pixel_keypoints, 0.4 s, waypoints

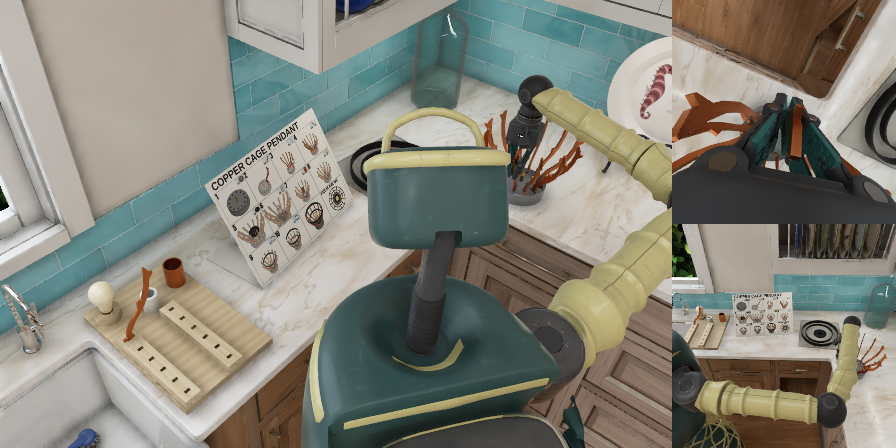R 491 -150 1681, -4 78 63, -82 -38 42, 5. Base. Camera 1143, 1 -75 -66

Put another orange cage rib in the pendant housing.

R687362502679420503673418501 B500500500
